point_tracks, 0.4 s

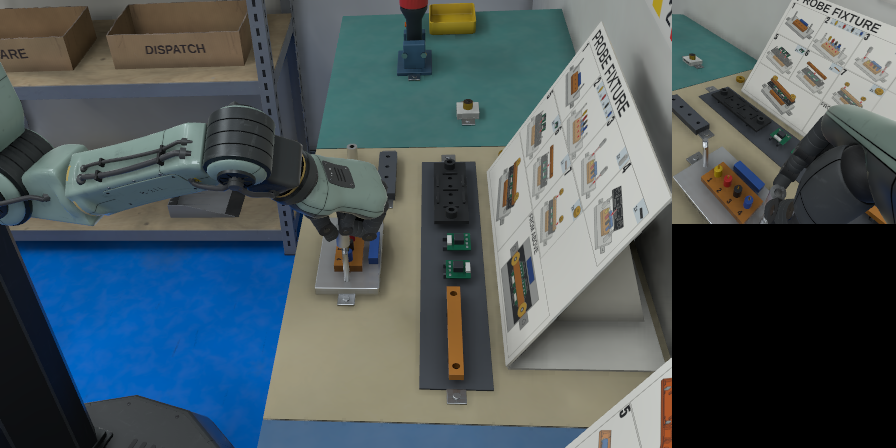R 10 5 1053, -1 56 83, 96 -21 15, 4, tips 20 39 148, 22 70 150, 8 54 76, -14 52 68. Camera 771, -8 -78 -62
0: (344.6, 171.2, 0.953)
1: (334.2, 228.5, 1.051)
2: (351.4, 224.7, 1.055)
3: (0.020, 0.039, 0.148)
4: (0.022, 0.070, 0.150)
5: (0.008, 0.054, 0.076)
6: (-0.014, 0.052, 0.068)

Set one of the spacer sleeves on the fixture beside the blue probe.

0: (345.8, 181.1, 0.962)
1: (336.4, 236.7, 1.060)
2: (350.8, 233.5, 1.063)
3: (0.022, 0.050, 0.145)
4: (0.023, 0.059, 0.147)
